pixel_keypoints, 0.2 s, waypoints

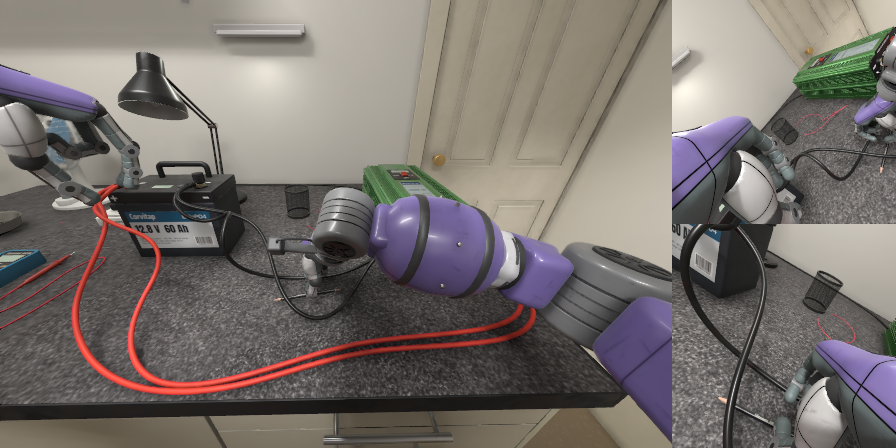R -55 123 450, -16 88 44, -20 -47 86, 9, tips 17 30 106, 18 64 108, 6 43 74, -10 40 66. L -272 -46 266, 0 76 64, -42 58 -69, 24, tips 15 -28 124, 24 -66 125, 6 -67 126, -10 -40 66. Base. Head 0 29. Camera 349, 0 -88 -48

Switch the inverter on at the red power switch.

R482472443475564454474546471t500494501i499505500m500500500r500500499 L178255500252453506289430494t500500500m500500500r500500499
